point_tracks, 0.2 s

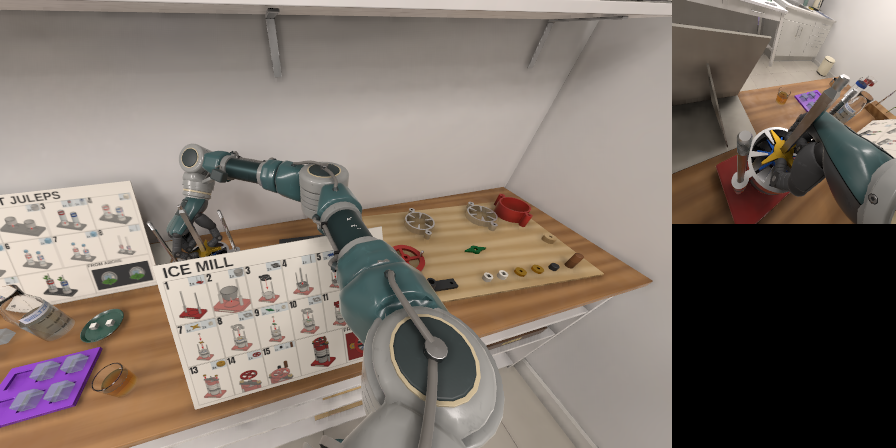R -326 72 559, 23 84 48, -59 52 -62, 16, tips 17 26 106, 17 67 108, 6 45 62, -10 43 56, -22 42 51. Base. Head -60 40. Camera 568, 0 -76 -65
0: (176.8, 209.9, 0.501)
1: (211.1, 247.7, 0.570)
2: (197.5, 256.3, 0.548)
3: (0.017, 0.026, 0.106)
4: (0.017, 0.067, 0.108)
5: (0.006, 0.045, 0.062)
6: (-0.010, 0.043, 0.056)
7: (-0.022, 0.042, 0.051)
base: (0.000, 0.000, 0.000)
head: (-1.050, 0.701)

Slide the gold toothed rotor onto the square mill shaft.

0: (177.8, 212.4, 0.505)
1: (209.0, 251.4, 0.569)
2: (201.1, 256.4, 0.556)
3: (0.017, 0.029, 0.104)
4: (0.018, 0.062, 0.106)
